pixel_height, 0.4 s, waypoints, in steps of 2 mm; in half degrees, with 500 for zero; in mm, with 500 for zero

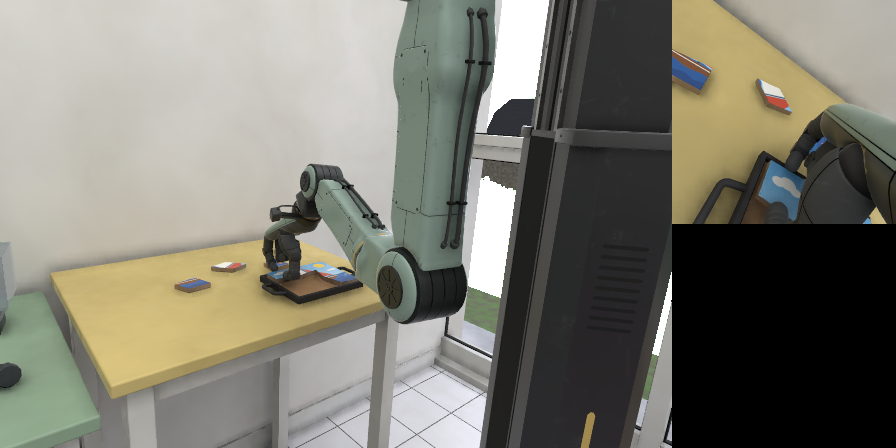R -108 359 956, 0 100 0, -58 0 82, 24, tips 23 26 130, 23 84 131, 8 54 76, -13 51 68. Camera 1138, 1 24 97, 100 -4 0

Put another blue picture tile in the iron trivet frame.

R279276388500500500485t500504499i500496499m500500500r500501499
